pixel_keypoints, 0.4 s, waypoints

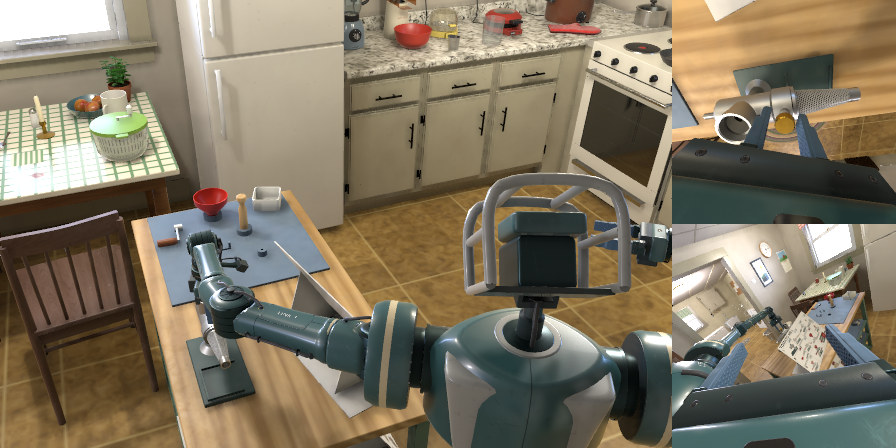R 522 18 1297, -91 -16 39, 42 -23 88, 110. L -305 221 1622, 2 84 55, -1 55 -84, 36. Base. Camera 1248, 0 -84 -54

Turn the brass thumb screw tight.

R826528500 L371574500384637505370623495 B500500500
